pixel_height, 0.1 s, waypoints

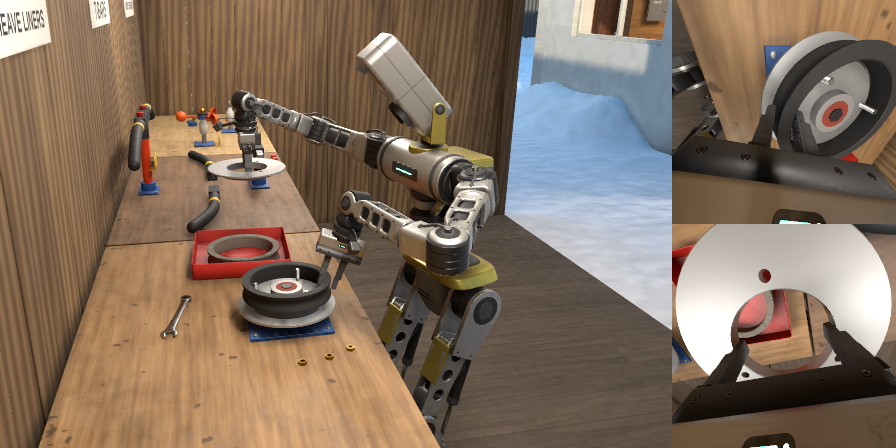R -273 504 1934, 0 100 0, -20 0 98, 104. L -17 651 1418, -32 95 0, -95 -32 2, 25. Base. Camera 753, 0 33 94, 100 0 0

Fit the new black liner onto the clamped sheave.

R247167253500500500506 L327283097501500504476 B500500500
